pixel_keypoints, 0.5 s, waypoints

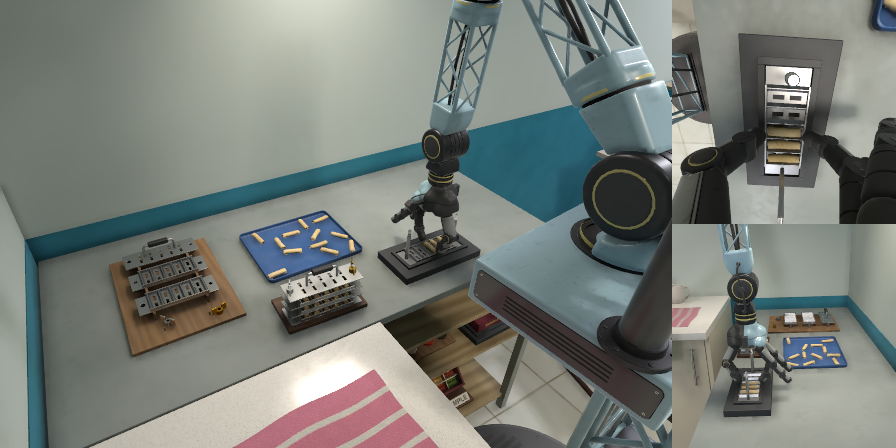R 254 43 1220, 0 83 55, -50 -48 72, 49, tips 0 -36 176, 30 121 160, 0 36 178, -30 115 165. Base. Camera 1590, 1 -83 -56

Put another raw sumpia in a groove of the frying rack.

R599464500603533497585511502t500495500i500503497m500504500r500508493 B500500500
